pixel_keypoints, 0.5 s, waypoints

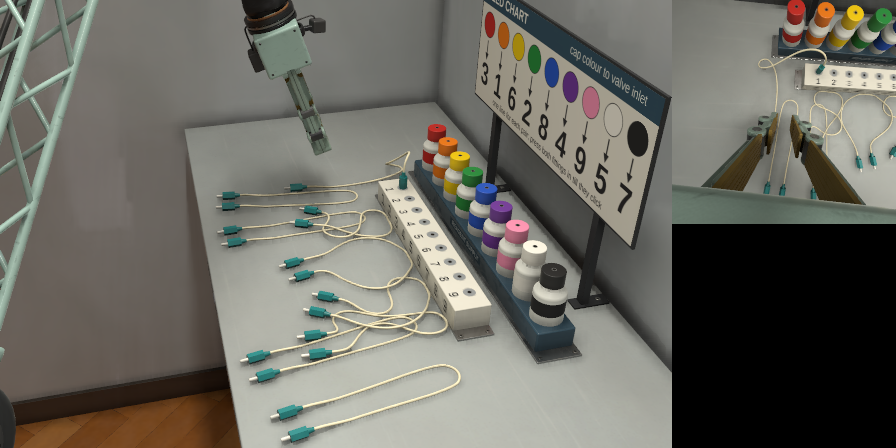R -34 -165 1475, 32 78 54, 16 52 -84, 26. Base. Camera 1630, -1 -84 -54

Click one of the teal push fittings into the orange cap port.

R468301525462379522465396522 B500500500
